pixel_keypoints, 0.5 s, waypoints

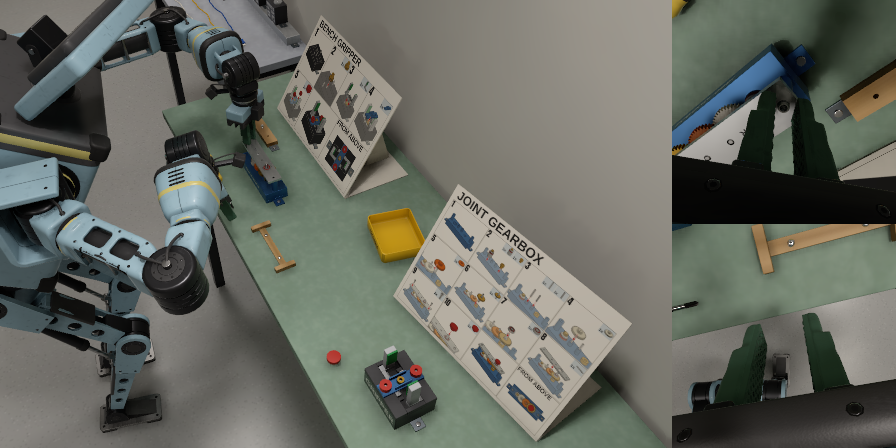R -248 -32 1488, 27 56 78, 45 65 -62, 29. L -227 -227 1704, 0 67 74, 40 -68 61, 14. Base. Camera 1184, 0 -68 -74

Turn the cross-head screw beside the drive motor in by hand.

R369429500 L408314500409365499417374501 B500500500
